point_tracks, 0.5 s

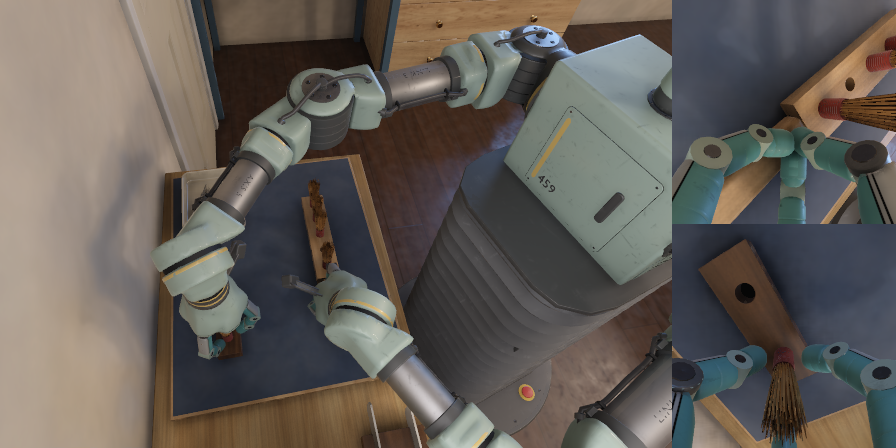R -180 173 710, -5 56 83, 69 62 -38, 30, tips 0 -23 146, 20 11 147, -20 12 146. L -8 119 786, -17 -3 99, -12 -99 -5, 3, tips 0 13 148, 7 3 141, -7 4 141. Base. Camera 756, 5 -56 -83
0: (210.7, 298.4, 0.611)
1: (215.6, 317.8, 0.720)
2: (233.7, 339.7, 0.701)
3: (0.000, -0.023, 0.146)
4: (0.020, 0.011, 0.147)
5: (-0.020, 0.012, 0.146)
10: (342.7, 302.4, 0.668)
11: (329.7, 282.6, 0.786)
12: (331.1, 295.0, 0.787)
13: (0.000, 0.013, 0.148)
14: (0.007, 0.003, 0.141)
15: (-0.007, 0.004, 0.141)
base: (0.000, 0.000, 0.000)

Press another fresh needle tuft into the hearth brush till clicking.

0: (212.1, 302.5, 0.623)
1: (219.9, 324.8, 0.728)
2: (231.2, 338.6, 0.716)
3: (0.000, -0.013, 0.147)
4: (0.011, 0.006, 0.146)
5: (-0.013, 0.007, 0.147)
10: (342.4, 305.2, 0.678)
11: (330.3, 286.6, 0.796)
12: (331.7, 297.6, 0.797)
13: (0.000, 0.008, 0.145)
14: (0.005, -0.007, 0.144)
15: (-0.005, -0.007, 0.144)
